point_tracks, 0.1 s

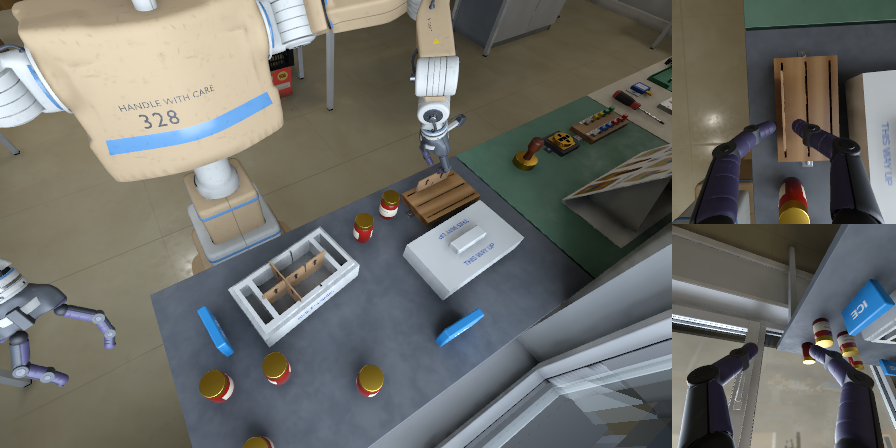R -413 221 528, 39 80 45, 70 -58 43, 60, tips 0 -39 146, 0 38 146. L 273 -161 889, 28 40 87, 51 71 -49, 18, tips 0 17 146, 0 -17 146. Base. Camera 741, 2 -57 -82
0: (22.3, 308.0, 0.474)
1: (57.2, 377.1, 0.511)
2: (107.4, 340.1, 0.545)
3: (0.000, -0.039, 0.146)
4: (0.000, 0.038, 0.146)
10: (433.3, 137.1, 0.784)
11: (438.3, 169.1, 0.879)
12: (429.3, 160.4, 0.898)
13: (0.000, 0.017, 0.146)
14: (0.000, -0.017, 0.146)
base: (0.000, 0.000, 0.000)

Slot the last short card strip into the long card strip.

0: (22.4, 307.9, 0.474)
1: (57.1, 377.1, 0.511)
2: (107.4, 340.0, 0.545)
4: (0.000, 0.038, 0.147)
10: (431.9, 141.2, 0.795)
11: (436.9, 172.3, 0.890)
12: (428.0, 163.7, 0.909)
